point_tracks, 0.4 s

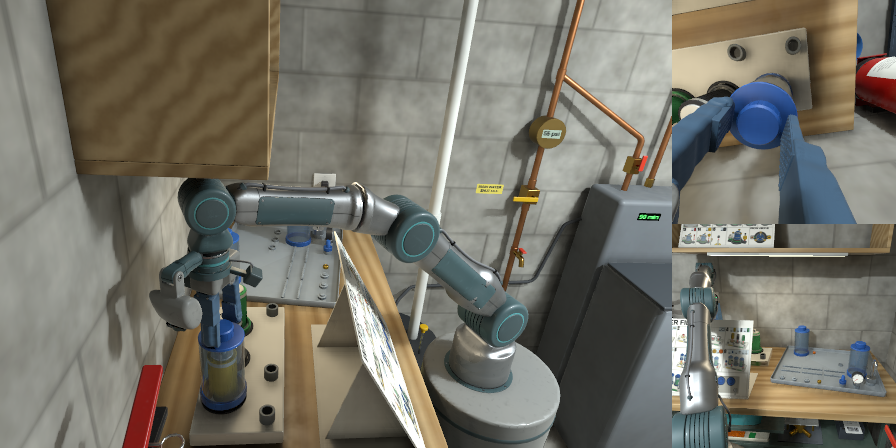R -212 194 787, -8 90 42, -33 38 -86, 53. Base. Camera 720, 7 -90 -42
0: (208.9, 276.3, 0.736)
1: (223.2, 323.9, 0.818)
2: (199.2, 348.8, 0.755)
base: (0.000, 0.000, 0.000)

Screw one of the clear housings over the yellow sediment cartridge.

0: (223.0, 275.9, 0.739)
1: (217.8, 323.7, 0.816)
2: (233.0, 347.9, 0.762)
